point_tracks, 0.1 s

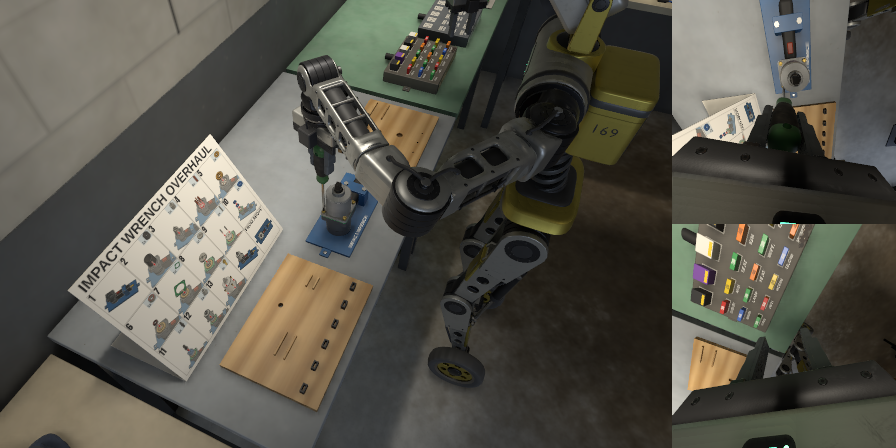R 381 -593 1381, 0 61 79, 97 -21 16, 46. L -29 -127 944, 1 62 79, 71 55 -44, 32. Base. Camera 911, 0 -62 -79
0: (468.0, -10.1, 1.286)
1: (449.0, 31.3, 1.376)
2: (468.7, 28.4, 1.386)
10: (319.1, 116.6, 0.850)
11: (329.8, 168.6, 0.933)
12: (312.6, 156.5, 0.956)
base: (0.000, 0.000, 0.000)

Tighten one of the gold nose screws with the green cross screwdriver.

10: (319.2, 117.9, 0.852)
11: (325.0, 165.4, 0.943)
12: (317.3, 161.6, 0.950)
